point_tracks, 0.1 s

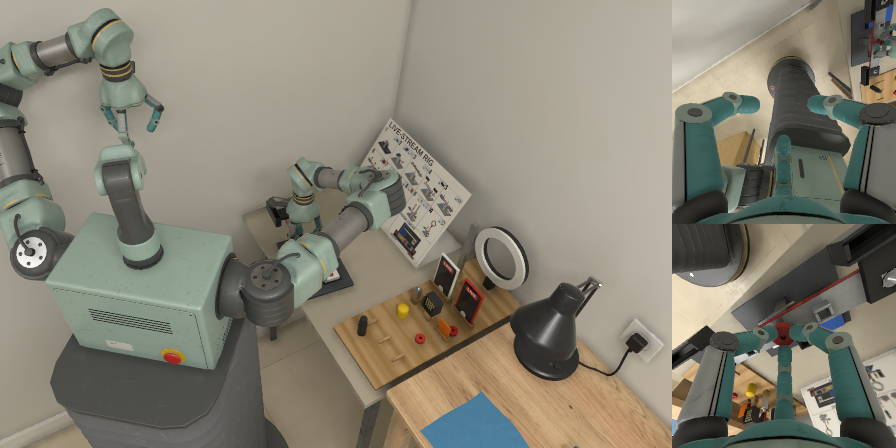R -98 32 1576, -6 68 73, 62 -55 56, 18, tips 0 -17 145, 15 7 145, -15 10 145. L -452 -201 1202, -6 69 72, 83 -37 42, 59, tips 0 38 139, 32 -19 139, -32 -19 139. Base. Camera 1340, 6 -68 -73
0: (302.4, 205.1, 1.488)
1: (297.4, 237.6, 1.565)
2: (306.0, 230.3, 1.586)
3: (0.000, -0.017, 0.145)
4: (0.015, 0.007, 0.145)
5: (-0.015, 0.010, 0.145)
10: (120.5, 86.3, 1.115)
11: (150.1, 127.7, 1.218)
12: (115.3, 138.5, 1.185)
13: (0.000, 0.038, 0.139)
14: (0.032, -0.019, 0.139)
15: (-0.032, -0.019, 0.139)
base: (0.000, 0.000, 0.000)

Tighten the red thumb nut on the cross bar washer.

0: (302.4, 205.9, 1.489)
1: (298.3, 235.2, 1.574)
2: (305.2, 234.0, 1.579)
3: (0.000, -0.015, 0.144)
4: (0.011, 0.006, 0.143)
5: (-0.011, 0.006, 0.144)
10: (120.8, 86.3, 1.115)
11: (150.5, 127.7, 1.218)
12: (115.6, 138.5, 1.185)
13: (0.000, 0.038, 0.140)
14: (0.033, -0.019, 0.139)
